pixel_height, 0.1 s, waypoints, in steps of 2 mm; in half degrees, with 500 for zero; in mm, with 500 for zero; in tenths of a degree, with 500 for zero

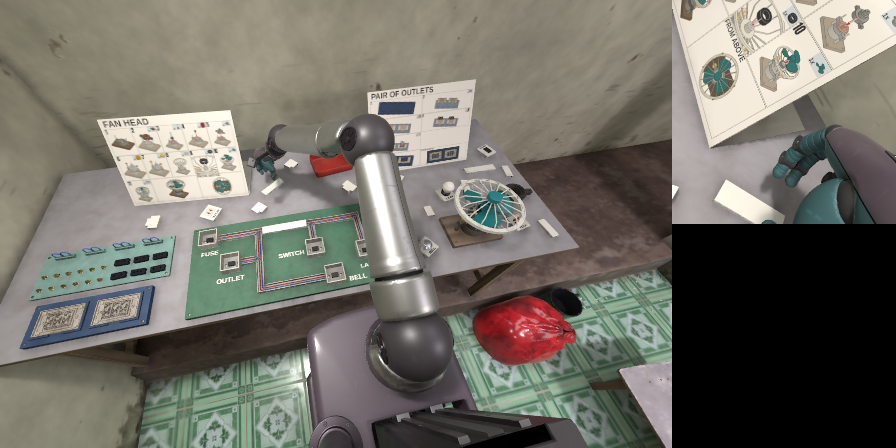R -246 700 678, 1 100 0, -75 1 66, 38, tips 15 20 124, 24 73 125, 6 73 125, -10 40 66, -21 39 60. Base. Camera 1608, 0 84 55, 100 0 0

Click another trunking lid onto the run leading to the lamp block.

R267171454500497501499t500500500i499500500m500501500r500501499l499500499 B500501500
